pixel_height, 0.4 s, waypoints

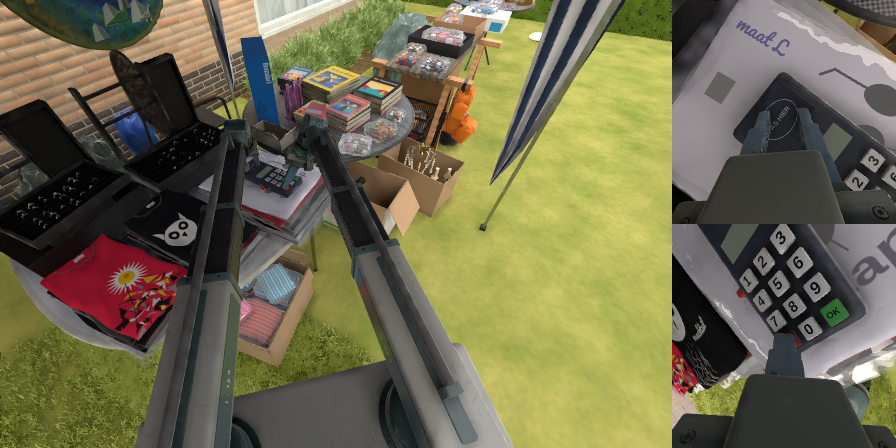R -179 665 729, -47 88 -10, 85 48 20, 0. L -317 666 846, -10 88 46, 98 0 22, 30. Camera 840, 0 77 64, 100 0 0

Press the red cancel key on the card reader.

R284183179499500505500 L252163172499500500501
